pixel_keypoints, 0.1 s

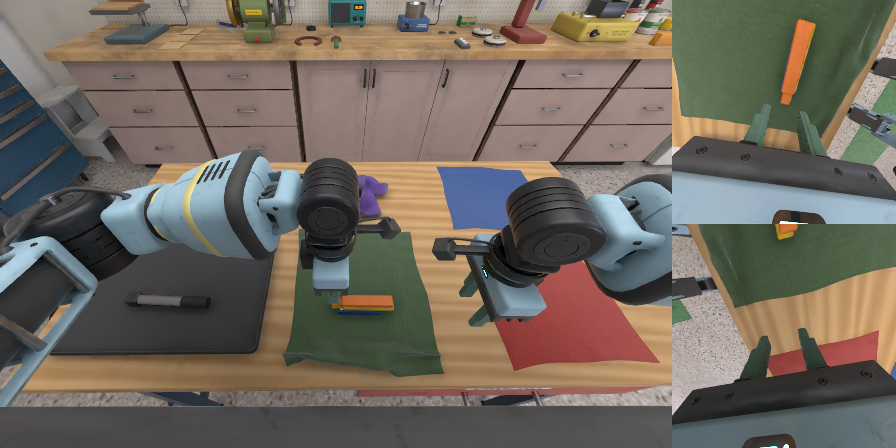R 225 135 428, 1 66 75, 1 -75 66, 40. L -5 108 456, 1 66 75, -1 75 -66, 37. Base. Head 0 49. Camera 1360, 0 -66 -75

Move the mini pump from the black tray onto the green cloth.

R670562499 L457527498464613494467566502 B500500500
